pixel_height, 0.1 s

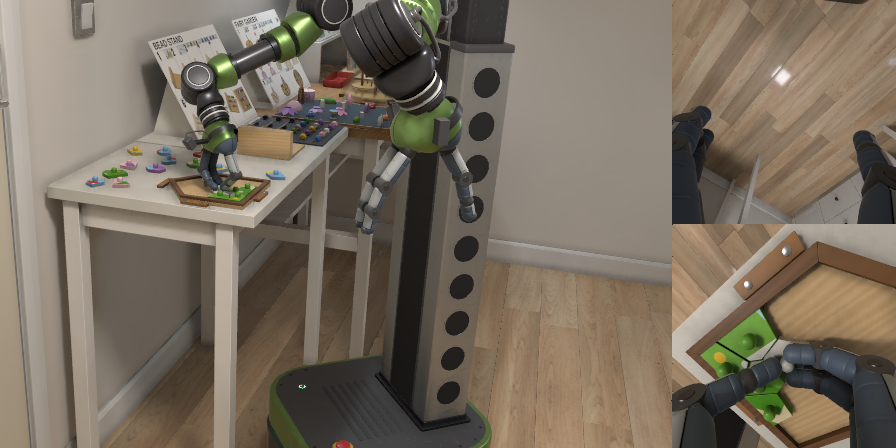R -216 573 1702, 5 100 -5, -70 8 71, 1, tips 0 -10 129, 12 8 131, -12 8 130. L 125 348 982, 0 100 0, 92 0 38, 126, tips 0 75 145, 12 -74 147, -12 -74 147. Base. Camera 589, 2 35 94, 100 -6 0

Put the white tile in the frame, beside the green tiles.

R220190015500500500505t500497500i500504500m500504500 L417214241500500500500 B500500500
